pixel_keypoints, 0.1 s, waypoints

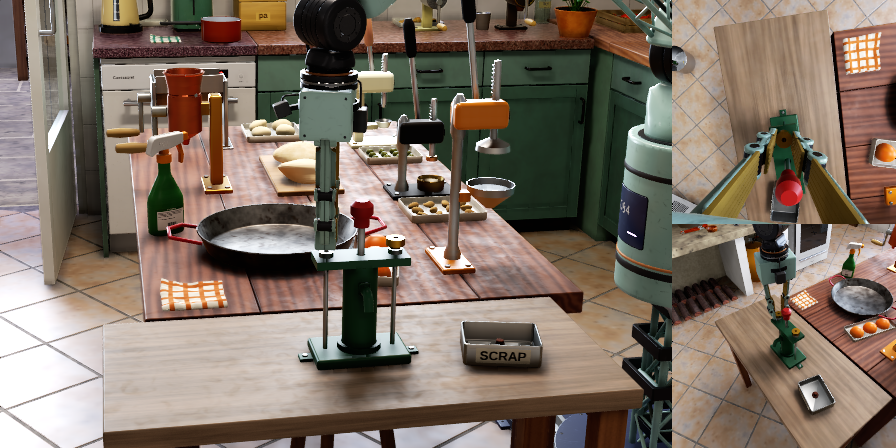R -15 12 1815, -2 95 31, 8 -31 95, 29. Camera 1562, 1 -95 -31

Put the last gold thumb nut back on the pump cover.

R491404500486516503493505497
